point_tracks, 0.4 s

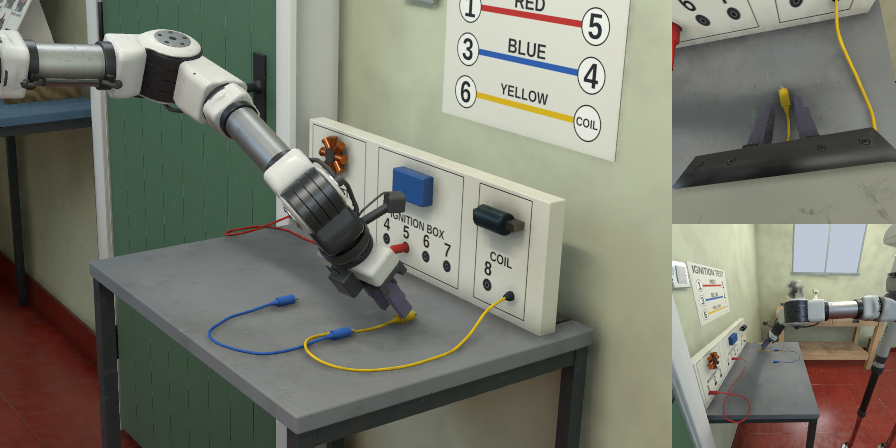R 78 109 1534, 47 62 63, 65 24 -72, 28. Base. Camera 1405, 2 -95 -31
0: (351.5, 249.8, 1.459)
1: (380.2, 297.4, 1.552)
2: (404.2, 307.7, 1.517)
base: (0.000, 0.000, 0.000)

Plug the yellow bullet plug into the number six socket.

0: (361.4, 259.1, 1.473)
1: (389.5, 305.7, 1.566)
2: (413.5, 316.1, 1.531)
